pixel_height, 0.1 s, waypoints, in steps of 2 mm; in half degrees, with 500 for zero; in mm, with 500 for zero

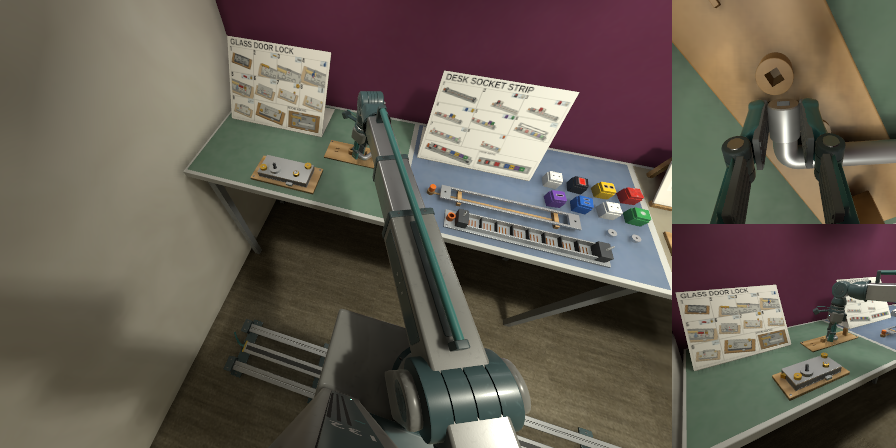R 88 732 746, -8 99 9, 72 0 69, 22. Camera 1642, 0 86 50, 100 0 0

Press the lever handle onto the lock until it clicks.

R357152455500500500478
